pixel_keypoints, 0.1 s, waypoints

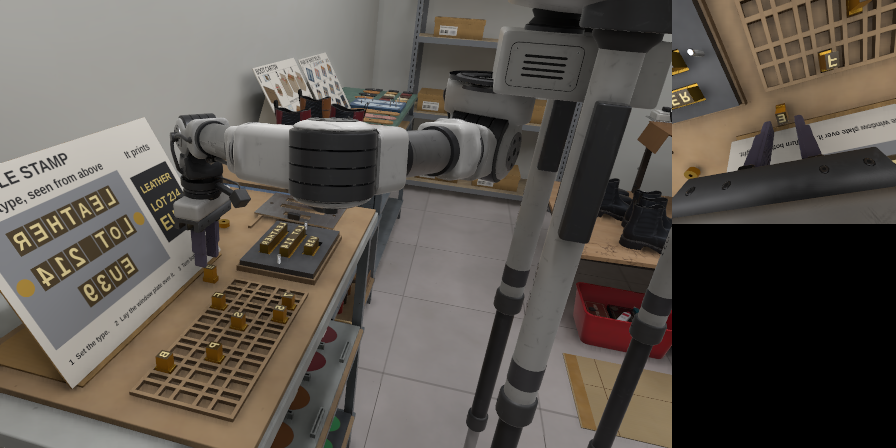R -236 56 888, -5 91 42, -29 39 -87, 30. Base. Camera 502, 6 -91 -42

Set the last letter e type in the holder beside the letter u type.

R370457503381540503367558503 B500500500
